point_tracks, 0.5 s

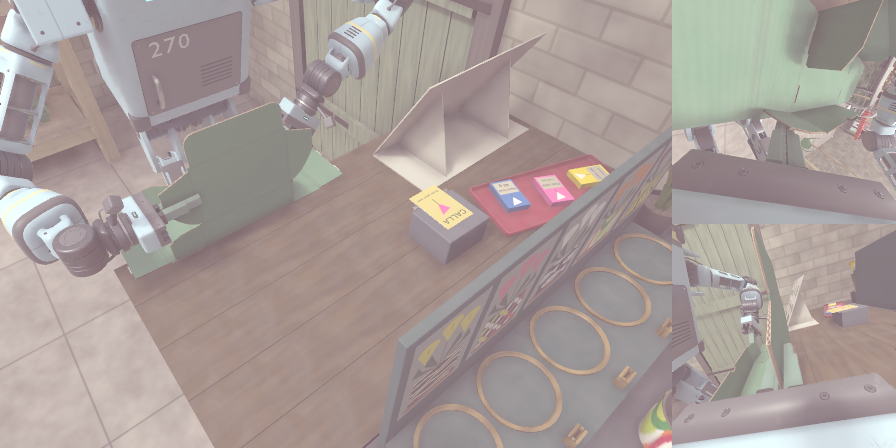R -275 -47 858, 79 -45 42, 62 59 -53, 2. L -148 -189 1136, -56 80 22, -56 -17 -81, 0. Base. Camera 736, 0 -69 -73
0: (130.8, 226.5, 0.807)
1: (189.5, 195.2, 0.864)
2: (194.7, 201.7, 0.852)
10: (302.3, 108.3, 1.110)
11: (274.1, 147.4, 1.128)
12: (279.3, 149.9, 1.144)
base: (0.000, 0.000, 0.000)

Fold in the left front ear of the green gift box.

0: (131.9, 228.3, 0.812)
1: (190.5, 197.5, 0.868)
2: (195.1, 203.3, 0.858)
10: (300.2, 121.8, 1.070)
11: (270.3, 161.8, 1.086)
12: (277.2, 164.7, 1.106)
